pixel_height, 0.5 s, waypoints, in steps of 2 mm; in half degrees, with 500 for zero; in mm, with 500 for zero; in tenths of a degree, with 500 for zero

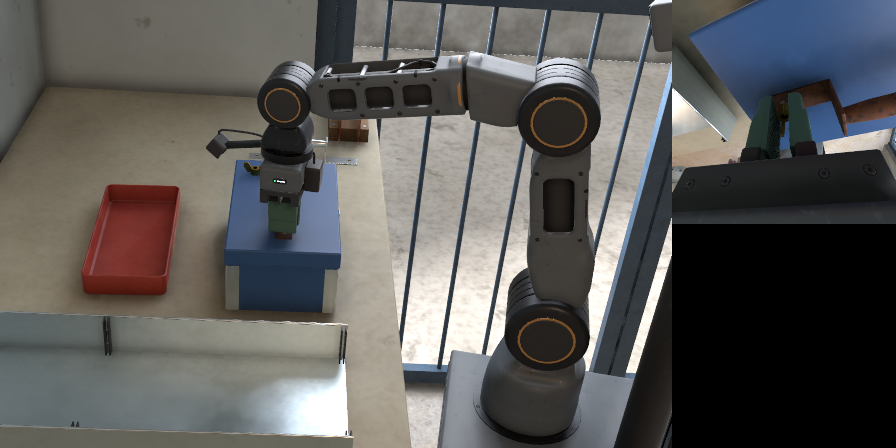R -27 699 1124, 0 100 -1, 14 1 99, 12. Base. Camera 1648, 3 53 85, 100 -6 0

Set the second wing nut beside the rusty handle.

R277212480500494500489 B500500500
